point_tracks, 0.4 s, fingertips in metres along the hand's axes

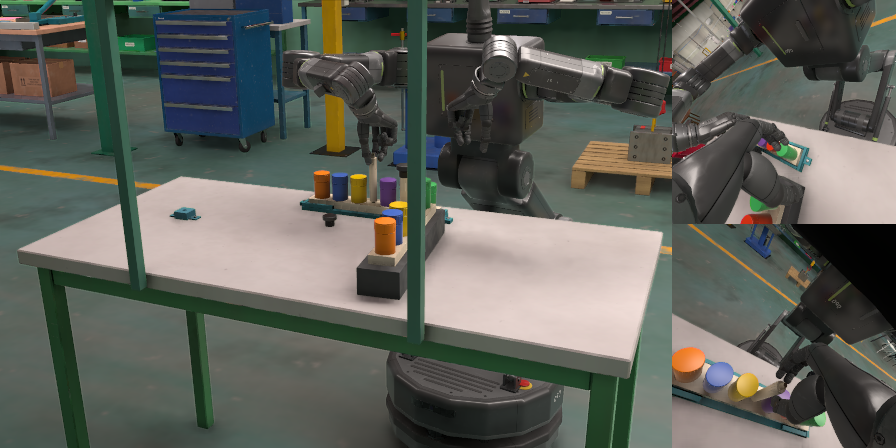R 88 -159 1892, 3 94 34, 55 -30 78, 25, tips 15 26 124, 24 66 126, 6 67 125, -10 40 66, -22 39 59. L 302 -180 1752, 3 94 33, 41 30 -86, 60, tips 15 -9 125, 24 -84 125, 6 -84 125, -10 -40 66, -22 -39 59. Base. Camera 632, -3 -94 -34
0: (371.3, 106.1, 1.852)
1: (367.1, 158.4, 1.875)
2: (376.9, 153.9, 1.910)
3 thumb: (0.015, 0.026, 0.124)
4 index: (0.024, 0.066, 0.126)
5 middle: (0.006, 0.067, 0.125)
6 ring: (-0.010, 0.040, 0.066)
7 little: (-0.022, 0.039, 0.059)
10: (474.3, 86.7, 1.712)
11: (482.9, 145.1, 1.718)
12: (462.5, 137.6, 1.787)
13 thumb: (0.015, -0.009, 0.125)
14 index: (0.024, -0.084, 0.125)
15 middle: (0.006, -0.084, 0.125)
16 ring: (-0.010, -0.040, 0.066)
17 little: (-0.022, -0.039, 0.059)
base: (0.000, 0.000, 0.000)

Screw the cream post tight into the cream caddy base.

0: (371.3, 106.0, 1.852)
1: (368.1, 157.5, 1.881)
2: (375.7, 154.7, 1.903)
3 thumb: (0.015, 0.033, 0.124)
4 index: (0.024, 0.058, 0.125)
5 middle: (0.006, 0.058, 0.125)
6 ring: (-0.010, 0.040, 0.065)
10: (474.6, 86.9, 1.711)
11: (483.2, 145.3, 1.717)
12: (462.7, 137.7, 1.786)
17 little: (-0.021, -0.039, 0.060)
